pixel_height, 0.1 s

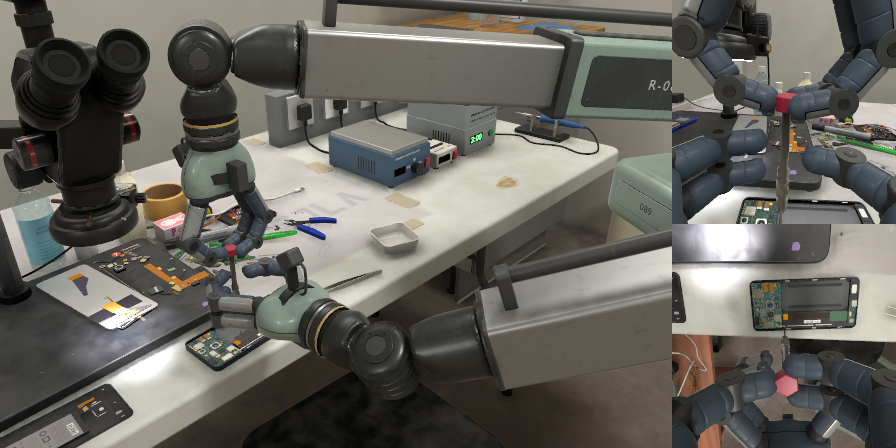R -142 360 612, 0 100 0, 67 0 74, 4, tips 0 -12 129, 12 8 131, -12 9 131. L -142 388 614, -73 0 68, 68 0 73, 23, tips 0 21 130, 12 -19 131, -12 -20 131. Camera 509, -2 46 89, 100 3 0

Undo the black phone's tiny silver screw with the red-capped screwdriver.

R229256149500500500496t500505497i500494497m500494496 L232275121500500500499t500500500m500500500
